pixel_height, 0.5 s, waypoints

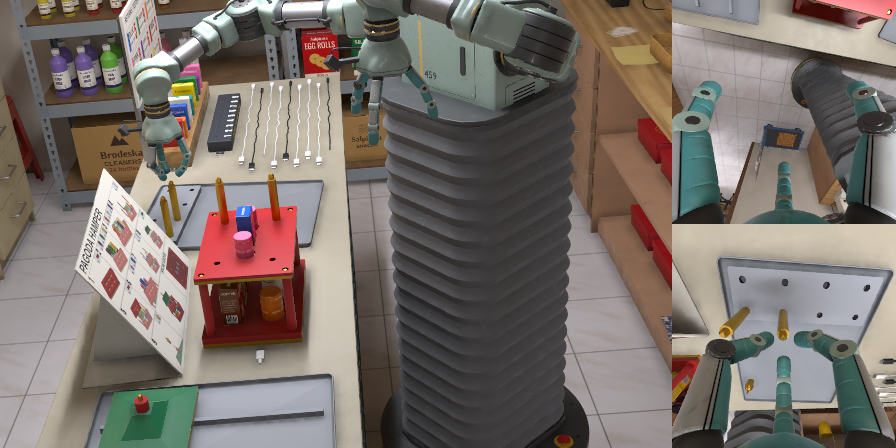R -482 973 2068, 0 100 0, 52 0 85, 28, tips 0 -22 146, 19 11 147, -19 11 146. L 37 659 1554, 0 100 0, -65 0 76, 142, tips 0 82 147, 71 -41 147, -71 -41 147. Base. Camera 1124, -4 49 87, 100 8 0

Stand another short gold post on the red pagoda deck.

R172193092500500500499t500500500i500500500m500500500 L386117464 B500500500
